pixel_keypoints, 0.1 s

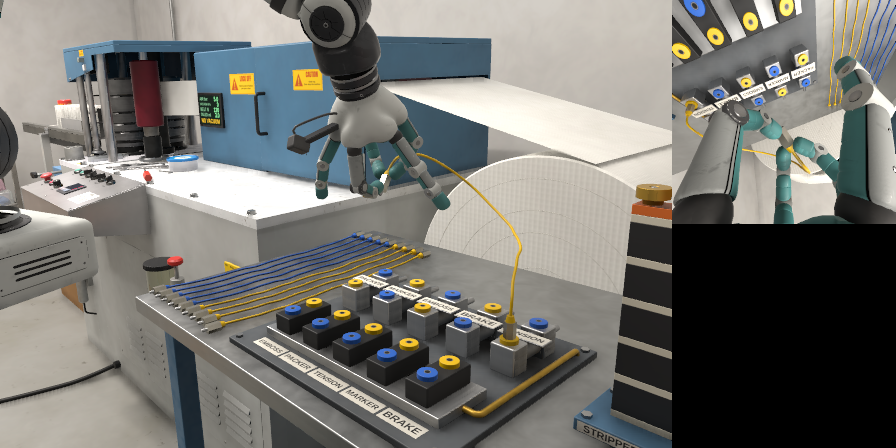R 68 -57 808, 27 75 60, 45 -65 61, 21, tips 0 -18 131, 89 -29 145, 11 15 132, -12 15 132, -99 -32 141. Base. Camera 1189, -3 -97 -26

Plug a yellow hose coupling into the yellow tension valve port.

R526355443539471467542451458t500503498i500500500m495497497r506497497l499500499 B500500500
